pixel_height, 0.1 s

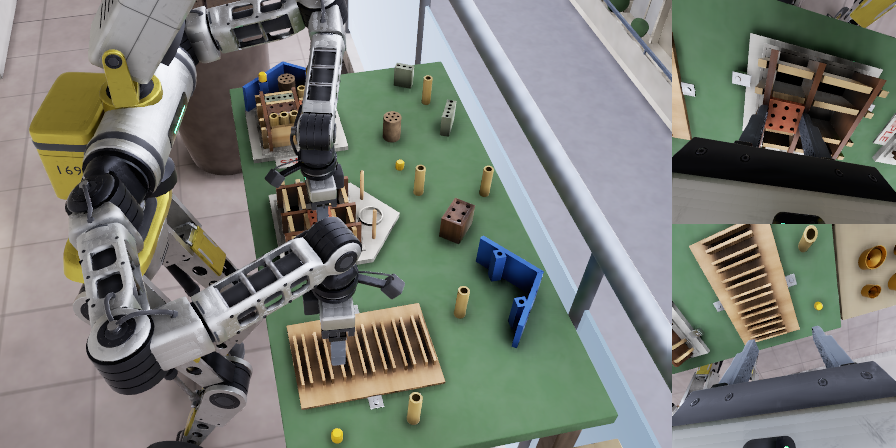R -16 941 625, 0 100 0, 11 0 -99, 76. L -46 1028 957, 0 100 0, -20 0 98, 44. Base. Camera 1112, -1 74 67, 100 2 0

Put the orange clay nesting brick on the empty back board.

R334333171 L319213085500500500515 B500500500
